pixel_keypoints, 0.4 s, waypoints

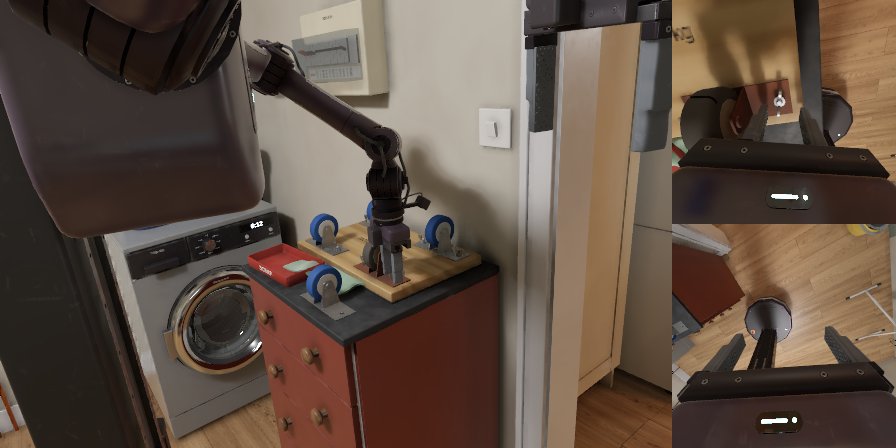R 204 -81 385, 11 94 32, 22 30 -93, 110. L 125 107 1047, 11 94 33, 31 28 -91, 42. Base. Camera 513, -11 -94 -33

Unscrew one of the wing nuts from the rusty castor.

R758121500 L557502469 B500500500
